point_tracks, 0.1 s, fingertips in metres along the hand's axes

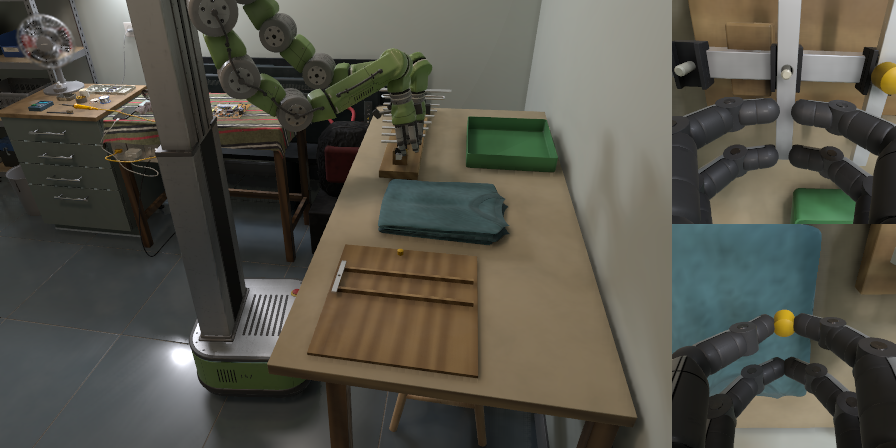R 221 -225 1551, 23 83 50, 19 -54 82, 11, tips 18 -13 146, 18 14 146, -18 5 145, -18 -6 145. L 262 -272 1748, 5 84 54, 20 -54 82, 7, tips 18 12 130, 18 -11 130, -18 -11 130, -18 12 130. Base. Camera 827, -4 -84 -54
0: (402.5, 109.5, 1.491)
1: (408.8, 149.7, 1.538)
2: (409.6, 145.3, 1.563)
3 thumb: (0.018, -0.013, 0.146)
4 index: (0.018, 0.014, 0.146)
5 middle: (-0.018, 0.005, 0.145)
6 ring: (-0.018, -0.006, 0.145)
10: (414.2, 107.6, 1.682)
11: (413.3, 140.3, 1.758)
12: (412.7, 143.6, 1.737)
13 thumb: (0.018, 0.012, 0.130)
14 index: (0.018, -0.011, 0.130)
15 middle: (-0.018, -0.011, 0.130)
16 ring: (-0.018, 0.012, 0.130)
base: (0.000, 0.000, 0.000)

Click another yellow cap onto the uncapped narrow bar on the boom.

0: (402.5, 109.5, 1.491)
1: (408.9, 148.9, 1.543)
2: (409.4, 146.0, 1.559)
3 thumb: (0.018, -0.004, 0.143)
4 index: (0.018, 0.002, 0.142)
5 middle: (-0.018, -0.006, 0.140)
6 ring: (-0.018, 0.006, 0.140)
10: (414.3, 106.8, 1.681)
11: (413.4, 139.4, 1.758)
12: (412.7, 142.9, 1.735)
13 thumb: (0.018, 0.013, 0.130)
14 index: (0.018, -0.012, 0.130)
15 middle: (-0.018, -0.013, 0.130)
16 ring: (-0.018, 0.013, 0.131)
